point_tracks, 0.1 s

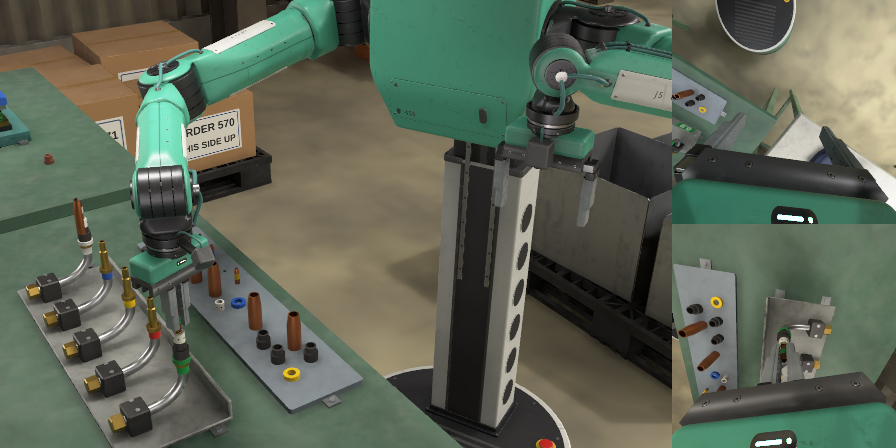R -235 140 1265, 1 88 47, -62 37 -69, 9. L 292 -25 1216, 1 88 47, 85 24 -46, 110. Base. Camera 884, -1 -88 -47
0: (168.1, 247.3, 1.209)
1: (183.6, 313.5, 1.275)
2: (169.1, 322.1, 1.255)
10: (549.4, 126.9, 1.159)
11: (585.3, 216.4, 1.186)
12: (497.2, 195.4, 1.246)
base: (0.000, 0.000, 0.000)

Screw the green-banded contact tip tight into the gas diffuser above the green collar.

0: (166.8, 246.5, 1.210)
1: (181.6, 315.3, 1.270)
2: (168.5, 318.6, 1.263)
10: (549.2, 126.6, 1.160)
11: (585.2, 216.0, 1.186)
12: (497.1, 195.1, 1.247)
